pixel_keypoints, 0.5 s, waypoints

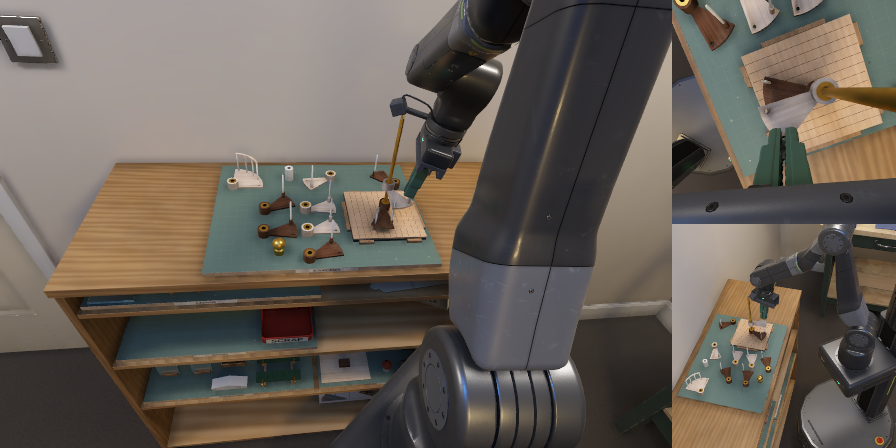R 145 -67 722, -28 69 67, 15 -65 74, 3. Base. Camera 1409, 7 -74 -67

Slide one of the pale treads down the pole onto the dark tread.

R598392532570469532570462525 B500500500
